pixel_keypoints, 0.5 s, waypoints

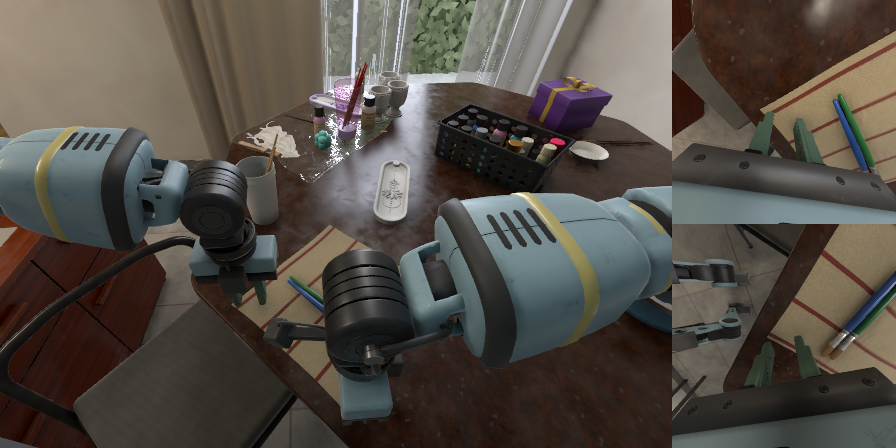R 26 214 404, 1 71 71, -7 -70 71, 30. L -141 119 509, -1 71 70, 100 -5 6, 29. Base. Head 12 45. Camera 470, 0 -71 -71

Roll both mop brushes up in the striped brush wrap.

R520689528518775526514714523 L398537511 B500500500 E499500
